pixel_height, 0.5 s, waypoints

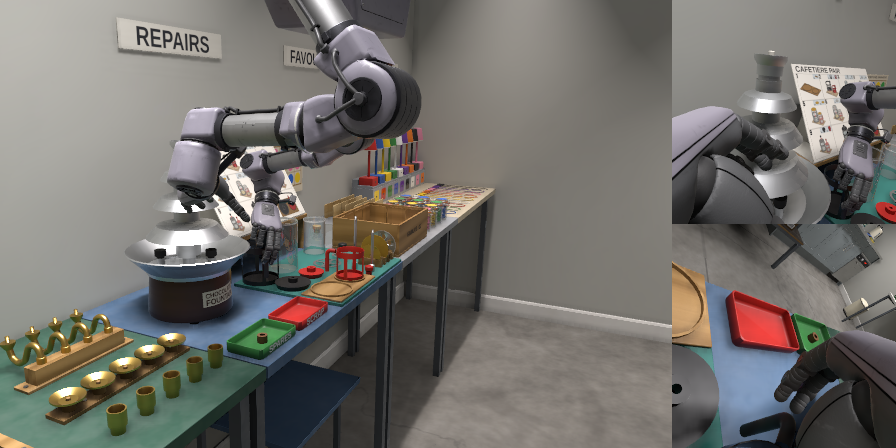R -181 412 1383, -23 97 -8, 33 0 -95, 54, tips 15 12 124, 24 81 125, 5 81 125, -11 40 66, -27 38 59. L -211 211 1053, 38 68 63, 69 25 -68, 96, tips 15 11 123, 26 -103 125, 5 -104 125, -16 -104 122, -40 -101 104. Base. Camera 513, 0 23 97, 100 -1 0

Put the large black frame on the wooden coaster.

R265255101500501500485t500508500i500492500m500491500r500500500l500500499 Lt500500501i500498500m500500500r500500500l500500500 B500500500
